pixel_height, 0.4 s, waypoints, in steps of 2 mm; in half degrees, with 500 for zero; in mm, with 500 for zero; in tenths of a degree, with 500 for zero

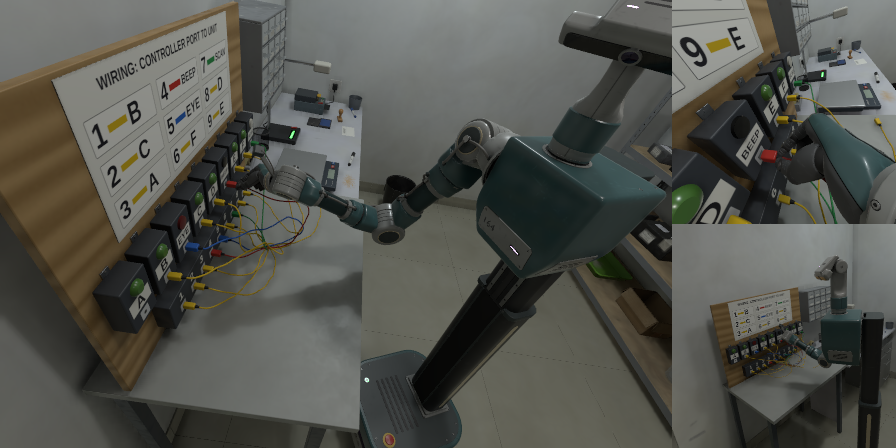R -200 562 783, -78 62 7, 9 0 100, 0, tips 13 39 123, 16 54 125, 7 45 63, -10 43 56, -22 42 51. Base. Camera 1562, 10 65 76, 99 -15 0

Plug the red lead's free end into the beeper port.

R237184499500499501500t505526487i506473485m500500500r500500500l500500500 B500500501
